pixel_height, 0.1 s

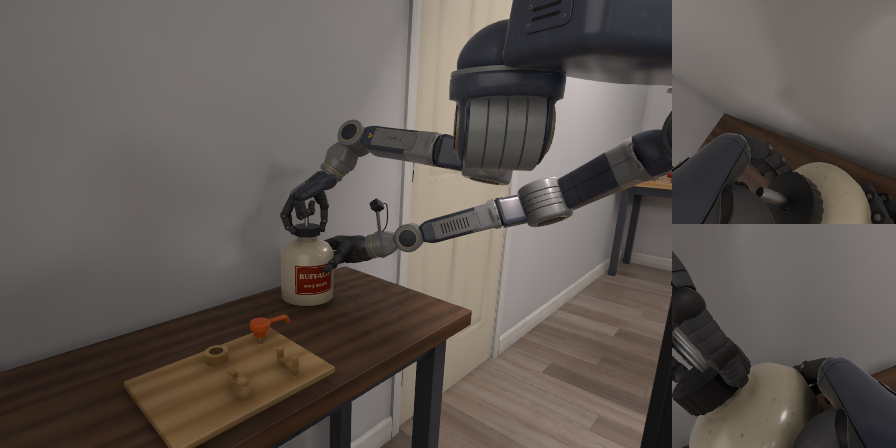R -48 325 973, -83 40 -37, -41 0 91, 96, tips 15 -21 119, 21 112 121, 4 111 123, -12 110 120, -28 103 103. L -66 236 963, 1 100 0, 98 -1 19, 55, tips 16 -12 125, 24 -81 125, 6 -81 125, -9 -40 60, -21 -39 54. Base. Camera 415, 0 23 97, 100 -1 0

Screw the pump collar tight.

R314260089500500500500t498504501i500494502m500498500r500500500l500500500 L306226177500544500485t499490499i499506500m500505499r500499498l500500499 B500500500
